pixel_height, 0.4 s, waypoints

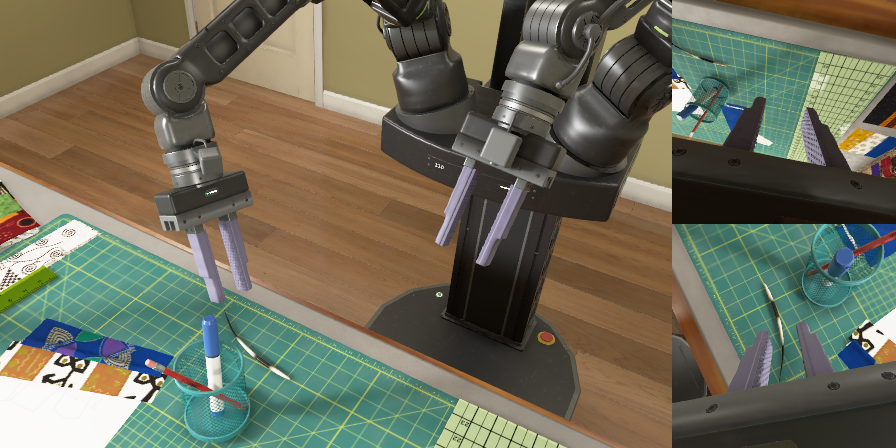R -139 580 598, 23 87 -42, -73 -13 -67, 30. L 153 474 560, -36 84 -41, 81 6 -59, 42. Camera 683, 0 62 78, 100 0 0

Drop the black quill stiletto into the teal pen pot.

R237323032506514485500 L465244208500500500500
